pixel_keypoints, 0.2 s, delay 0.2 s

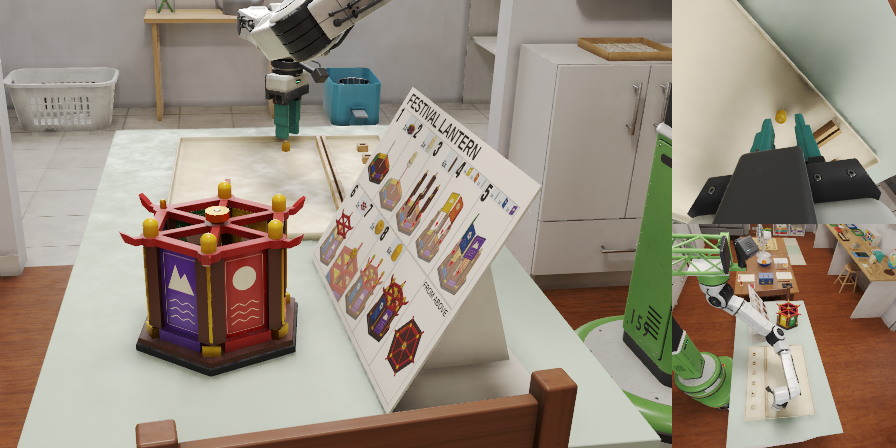R -103 -198 1757, -3 92 39, 47 -33 82, 31. Base. Camera 557, 2 -92 -39

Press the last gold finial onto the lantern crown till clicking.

R450278500443366500456357500 B500500500
